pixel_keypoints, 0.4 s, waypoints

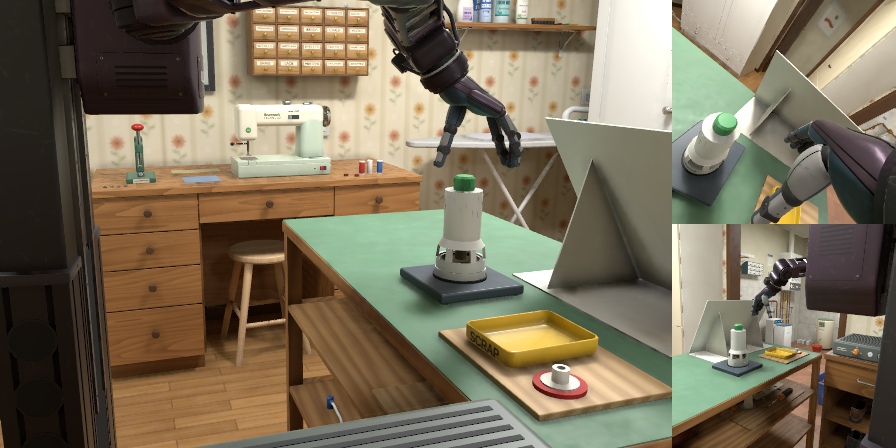R 191 -89 879, -1 97 23, 98 -4 20, 81, tips 13 -10 103, 18 89 104, 3 90 105, -11 90 102, -24 88 86. Base. Camera 334, 0 -97 -23

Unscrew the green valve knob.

R640269501600403501668401500 B521491510
